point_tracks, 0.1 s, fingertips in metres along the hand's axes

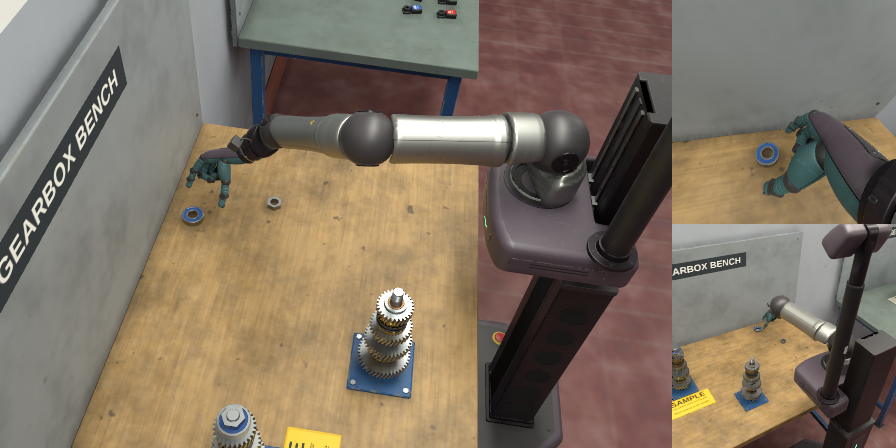R -303 -74 1570, -37 87 33, -81 -47 34, 58, tips 15 -3 124, 15 97 126, 6 44 74, -10 40 66, -22 39 60. Base. Camera 1236, 6 -65 -76
0: (220.5, 144.2, 1.530)
1: (217.3, 198.8, 1.556)
2: (192.1, 183.5, 1.583)
3 thumb: (0.015, -0.003, 0.124)
4 index: (0.015, 0.097, 0.126)
5 middle: (0.006, 0.044, 0.074)
6 ring: (-0.010, 0.040, 0.066)
7 little: (-0.022, 0.039, 0.060)
base: (0.000, 0.000, 0.000)

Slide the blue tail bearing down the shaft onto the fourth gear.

0: (216.8, 147.7, 1.539)
1: (211.9, 201.6, 1.566)
2: (187.9, 185.3, 1.594)
3 thumb: (0.014, -0.003, 0.124)
5 middle: (0.006, 0.044, 0.073)
6 ring: (-0.010, 0.040, 0.065)
7 little: (-0.021, 0.039, 0.060)
